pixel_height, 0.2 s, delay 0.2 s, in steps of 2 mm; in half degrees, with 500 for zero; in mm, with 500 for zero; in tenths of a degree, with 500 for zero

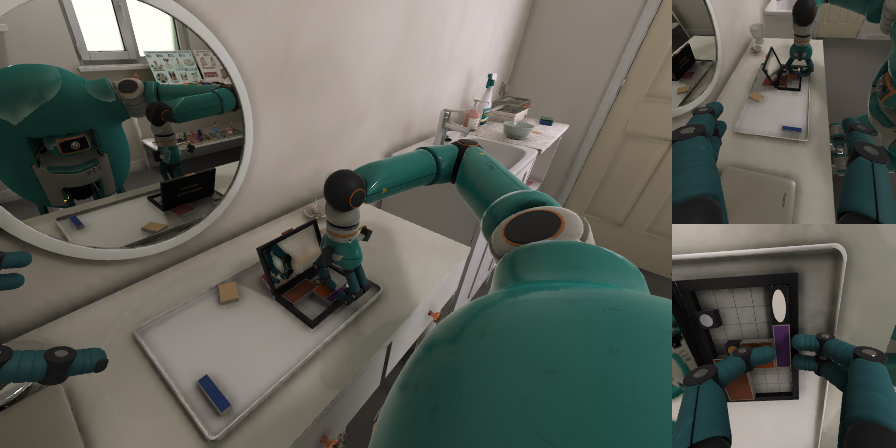R 24 464 481, 0 100 0, 74 0 -67, 16, tips 0 -17 130, 12 16 131, -12 16 131. L -240 211 187, 44 54 72, 82 8 -57, 126, tips 0 75 145, 12 -74 147, -12 -74 147. Base. Camera 1266, 2 52 85, 100 -4 0

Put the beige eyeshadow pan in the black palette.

R337290405t500499500i500499500m500500500
